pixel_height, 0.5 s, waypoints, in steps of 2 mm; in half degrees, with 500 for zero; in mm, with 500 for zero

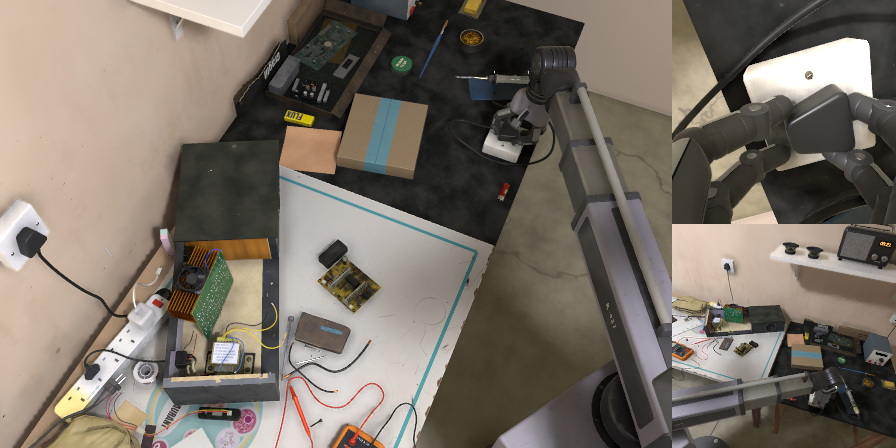R 409 1271 1032, -8 100 4, -78 -8 62, 32, tips 19 -1 142, 18 47 146, -18 35 147, -18 -3 144. Camera 2032, -1 85 53, 100 2 0

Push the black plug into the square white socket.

R517135381500500500499t500499501i500499501m500525500r500496501
